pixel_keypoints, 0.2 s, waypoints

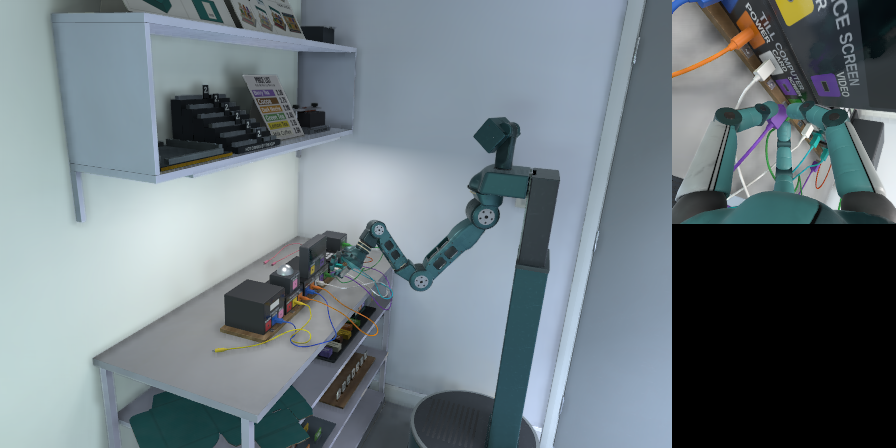R -4 186 1922, -65 52 56, 10 -67 74, 16, tips 0 -17 153, 11 6 151, -17 10 153. Base. Camera 1671, 4 -95 -30

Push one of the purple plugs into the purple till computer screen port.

R511557498493578508494572501t500505498i500499499m507496497 B500500500
